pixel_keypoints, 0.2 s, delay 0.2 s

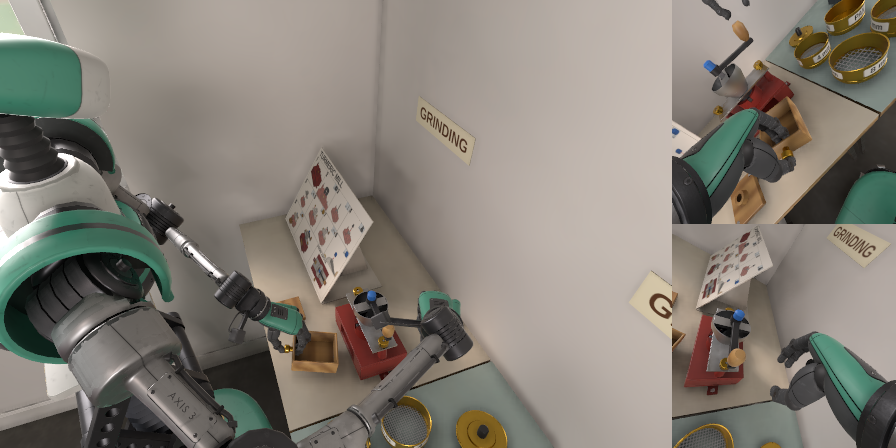R 182 212 817, 5 65 76, 18 -75 63, 38, tips 15 20 124, 23 73 126, 6 73 125, -10 40 66, -21 39 60. L -111 298 952, 1 79 61, -100 4 -3, 20, tips 15 -29 124, 23 -64 125, 6 -64 125, -10 -43 56, -22 -42 51. Base. Camera 906, -2 -77 -64

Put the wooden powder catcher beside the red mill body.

R594607500586669502588635498t500500500i500500500m500500500r500500500l500500500 L454644497453693495462688503t501481494i498510497m500509496r500500500l500500500 B500500500
